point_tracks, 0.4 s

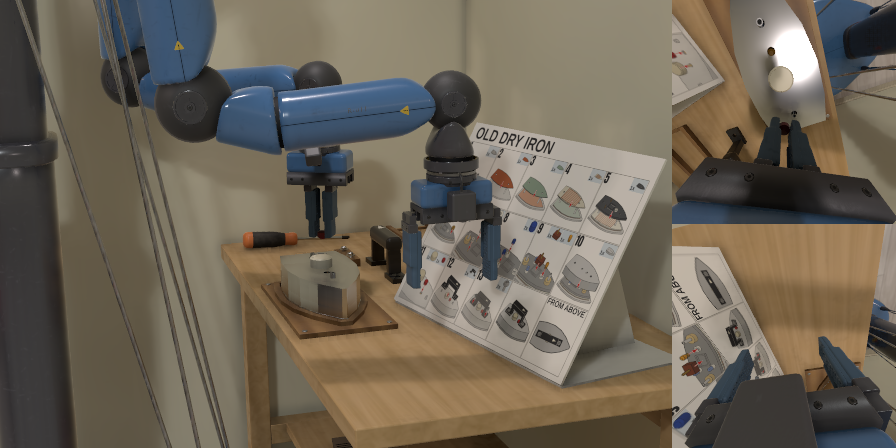R 150 64 1448, 3 97 22, -97 9 -25, 94. L -22 7 1754, 3 97 23, -96 -4 28, 15. Base. Camera 1296, -3 -98 -22
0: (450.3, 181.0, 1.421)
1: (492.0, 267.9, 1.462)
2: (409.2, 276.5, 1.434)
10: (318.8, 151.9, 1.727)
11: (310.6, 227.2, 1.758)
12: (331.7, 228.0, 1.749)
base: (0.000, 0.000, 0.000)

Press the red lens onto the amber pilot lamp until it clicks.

0: (450.5, 181.2, 1.421)
1: (492.2, 268.1, 1.462)
2: (409.3, 276.7, 1.434)
10: (321.8, 150.0, 1.658)
11: (317.1, 229.1, 1.684)
12: (330.6, 228.8, 1.684)
